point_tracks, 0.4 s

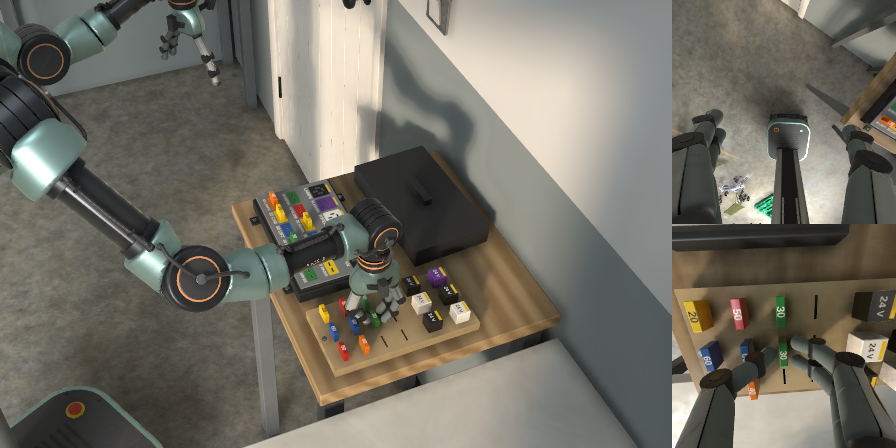R 70 164 1555, 4 69 73, 92 -30 23, 15, tips 0 -17 145, 12 16 147, -12 16 147. L -305 -336 1807, -1 70 71, 75 47 -46, 126, tips 0 75 145, 12 -74 147, -12 -74 147. Base. Camera 1243, 1 -70 -71
0: (373.4, 270.7, 1.468)
1: (364.9, 316.5, 1.551)
2: (382.6, 310.2, 1.560)
3: (0.000, -0.017, 0.145)
4: (0.012, 0.016, 0.147)
5: (-0.012, 0.016, 0.147)
10: (184.0, 13.9, 1.722)
11: (214.2, 77.5, 1.773)
12: (167.7, 50.6, 1.841)
13: (0.000, 0.075, 0.145)
14: (0.012, -0.074, 0.147)
15: (-0.012, -0.074, 0.147)
base: (0.000, 0.000, 0.000)

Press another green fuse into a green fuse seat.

0: (372.8, 271.8, 1.470)
1: (364.6, 317.5, 1.553)
2: (382.2, 311.3, 1.561)
10: (183.9, 14.0, 1.722)
11: (214.2, 77.6, 1.773)
12: (167.7, 50.7, 1.841)
